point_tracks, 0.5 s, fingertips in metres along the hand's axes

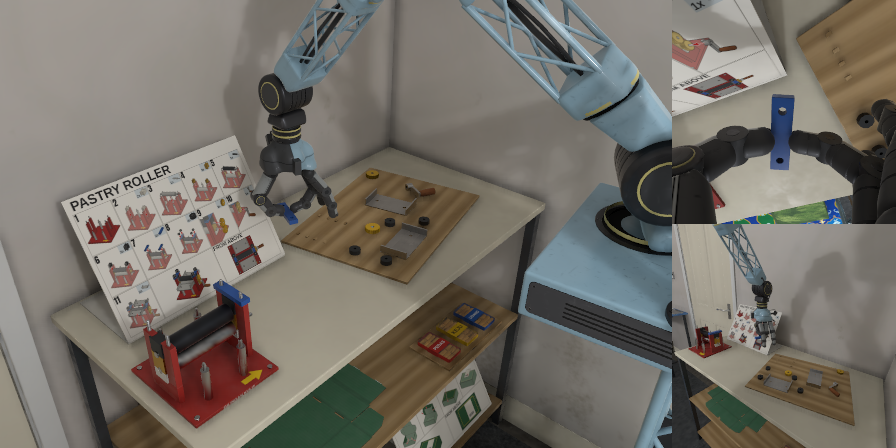R -105 -27 1414, -2 85 52, 91 -20 36, 12, tips 0 -21 158, 30 95 176, 0 14 160, -30 95 176. Camera 1707, -1 -85 -52
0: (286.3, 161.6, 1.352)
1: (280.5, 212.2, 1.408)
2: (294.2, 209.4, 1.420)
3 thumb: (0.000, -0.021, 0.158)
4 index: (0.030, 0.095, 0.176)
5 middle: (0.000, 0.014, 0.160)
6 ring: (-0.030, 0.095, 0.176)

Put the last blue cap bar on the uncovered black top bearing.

0: (249.0, 183.0, 1.228)
1: (246.7, 237.6, 1.284)
2: (255.8, 235.0, 1.293)
3 thumb: (0.000, -0.008, 0.150)
5 middle: (0.000, -0.005, 0.148)
6 ring: (-0.030, 0.094, 0.176)
